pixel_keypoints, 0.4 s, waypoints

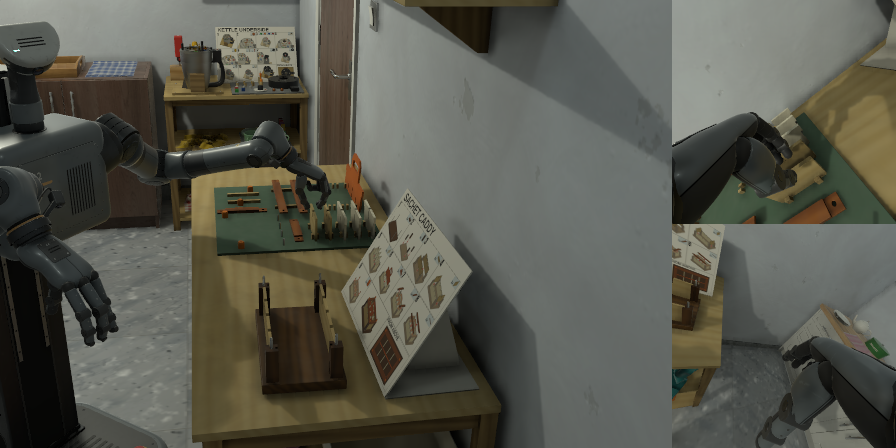R -399 145 1153, -2 91 40, 87 22 -44, 96, tips 17 -13 122, 29 106 123, 6 107 125, -18 107 121. L -62 -56 2037, 5 91 40, -98 11 -13, 16, tips 17 -30 124, 25 -63 125, 6 -63 124, -13 -40 67. Base. Camera 879, 2 -91 -40

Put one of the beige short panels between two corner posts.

R234534500 L474424506469486506485483506t500500500i500500500m500500500r500500500 B500500500
